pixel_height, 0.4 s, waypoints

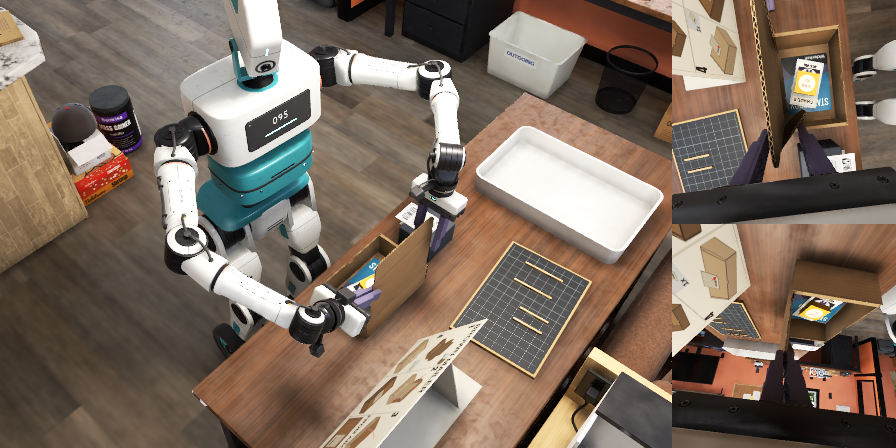R 82 1214 828, 56 52 65, -75 -1 66, 4. L 220 1204 982, -10 99 -10, -75 -1 67, 45. Base. Camera 1408, 0 76 65, 100 0 0

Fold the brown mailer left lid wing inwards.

R372292194500500500496 L426237205499496500508 B500500500
